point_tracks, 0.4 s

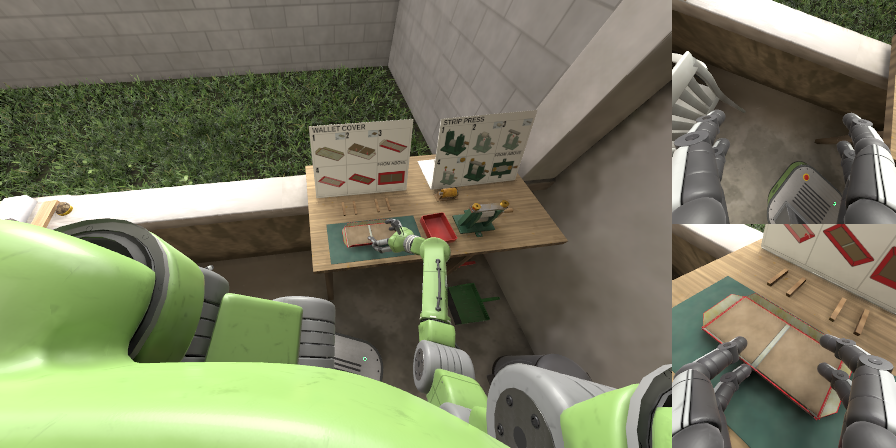R 178 38 881, -46 -17 87, 73 -64 25, 81, tips 18 -49 147, 18 48 147, -18 48 146, -18 -49 147. L -411 172 612, -20 -6 98, 89 -42 16, 126, tips 18 74 147, 18 -74 147, -18 -74 147, -18 74 147. Base. Camera 811, 0 -52 -85
0: (402.4, 240.0, 0.776)
1: (371.6, 241.1, 0.868)
2: (388.9, 224.4, 0.893)
3: (0.018, -0.049, 0.147)
4: (0.018, 0.048, 0.147)
5: (-0.018, 0.048, 0.146)
6: (-0.018, -0.049, 0.147)
10: (160.2, 304.2, 0.495)
11: (211.0, 273.8, 0.624)
12: (157.5, 298.6, 0.601)
13: (0.018, 0.074, 0.147)
14: (0.018, -0.074, 0.147)
15: (-0.018, -0.074, 0.147)
16: (-0.018, 0.074, 0.147)
base: (0.000, 0.000, 0.000)

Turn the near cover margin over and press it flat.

0: (401.3, 235.6, 0.783)
1: (370.9, 237.2, 0.875)
2: (388.1, 220.7, 0.901)
4: (0.018, 0.049, 0.147)
5: (-0.018, 0.049, 0.146)
6: (-0.018, -0.049, 0.146)
10: (160.2, 304.3, 0.495)
11: (211.0, 273.9, 0.624)
12: (157.5, 298.6, 0.601)
